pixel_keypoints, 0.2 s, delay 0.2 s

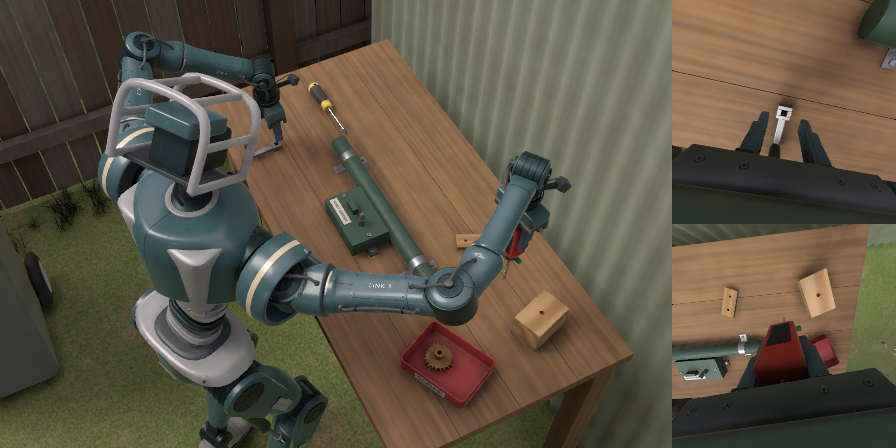R 375 25 1742, 2 61 79, 54 66 -52, 42. L -163 -249 2221, 9 58 81, 42 72 -56, 42. Base. Camera 1678, -3 -61 -80

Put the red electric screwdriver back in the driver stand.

R724496479704537478723560482 L431313500 B500500500
